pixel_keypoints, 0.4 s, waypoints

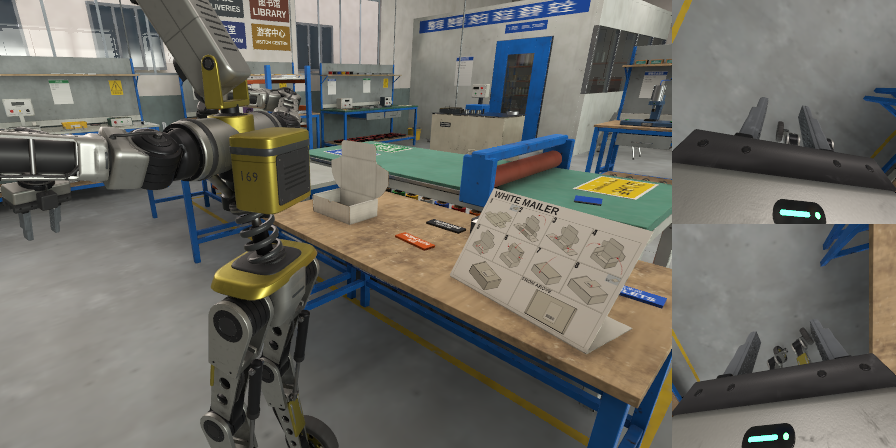R -417 -217 1249, -14 85 51, 77 -23 60, 70. L -673 14 869, -27 84 47, 47 -31 83, 44. Base. Camera 576, -1 -94 -35

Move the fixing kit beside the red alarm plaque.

R372347500 L202438501222501501192515501 B458500497
